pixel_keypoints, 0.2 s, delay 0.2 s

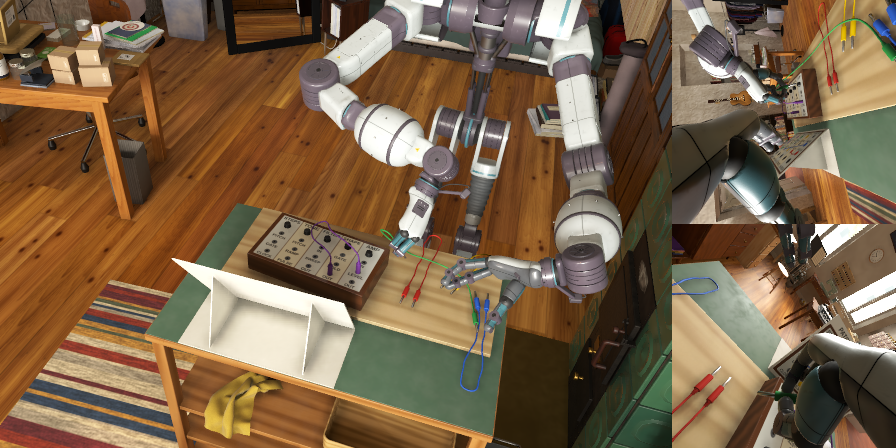R 161 63 1576, -40 61 68, -32 60 -73, 0, tips 24 42 133, 27 69 136, 9 56 78. L 299 176 1318, -77 64 1, 48 59 -65, 119, tips 21 14 152, 30 -130 154, 6 -130 154. Base. Camera 2044, 4 -75 -66

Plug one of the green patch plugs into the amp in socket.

R578485522546520507547531503t502508497i502491495m500500500 L673565500t500500500i500500500m500500500 B500500500
